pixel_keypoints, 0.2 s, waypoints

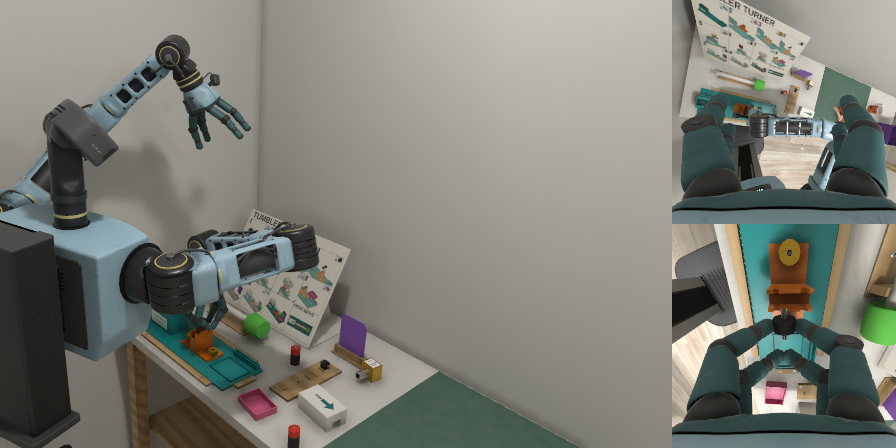R -335 258 1557, -6 93 35, 70 -21 69, 18, tips 19 -17 131, 19 18 131, -19 6 127, -19 -6 127. L -277 -215 1455, 41 78 46, 83 -11 -54, 112, tips 19 66 131, 19 -66 131, -19 -66 131, -19 66 131. Base. Camera 1697, 7 -93 -35

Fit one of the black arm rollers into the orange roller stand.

R363588504361651508368647501t500511496i500482493m500495497r500505498 L360302500 B500500500
